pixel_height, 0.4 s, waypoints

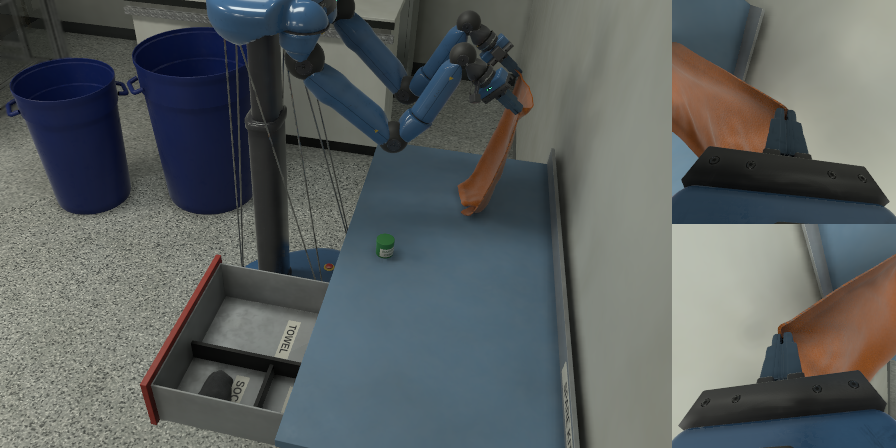R 543 841 1594, 77 62 -17, -53 76 37, 3. L 600 840 1841, 76 62 -18, 64 -76 10, 3. Base. Camera 1458, 1 63 78, 100 -2 0

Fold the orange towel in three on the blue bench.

R532087685504507473499 L530051685484493477502 B500500500
